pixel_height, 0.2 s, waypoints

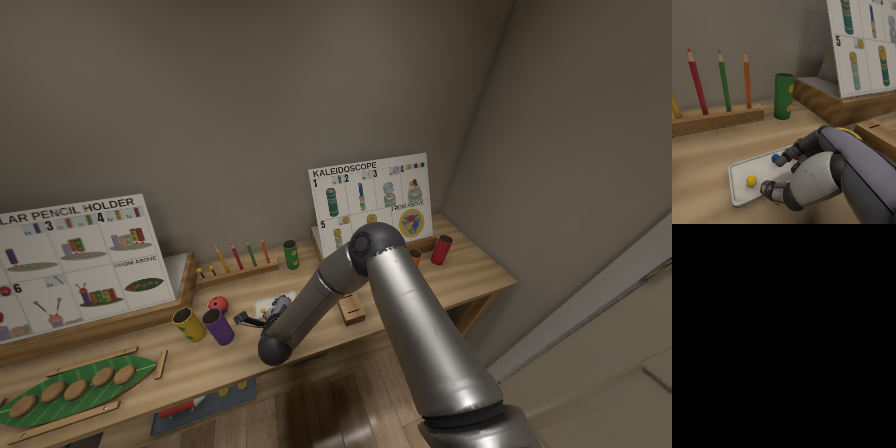R -189 597 343, -60 72 34, 49 0 87, 12, tips 13 22 105, 13 56 106, 5 36 63, -9 34 55. Base. Head -19 39. Camera 639, 0 63 77, 100 0 0

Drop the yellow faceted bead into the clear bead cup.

R264308025500500500499t500500500i500500500m500500501r500500500 B500500500
